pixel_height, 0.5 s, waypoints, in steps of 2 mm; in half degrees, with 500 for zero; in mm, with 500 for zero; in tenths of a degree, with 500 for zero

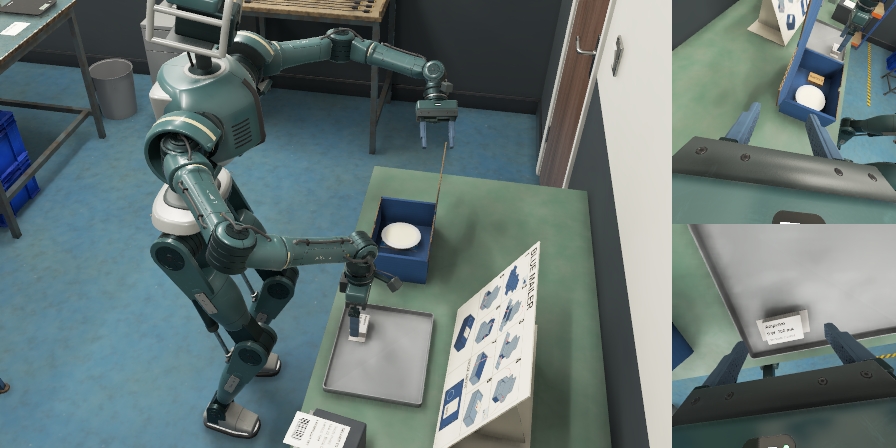R 46 1222 1119, 0 100 1, -20 1 -98, 107. L 274 1072 1608, 0 61 -79, -100 1 0, 64. Base. Camera 2080, 0 65 76, 100 1 0

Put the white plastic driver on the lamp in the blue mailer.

R359323411500500500500 L437143504 B500500500
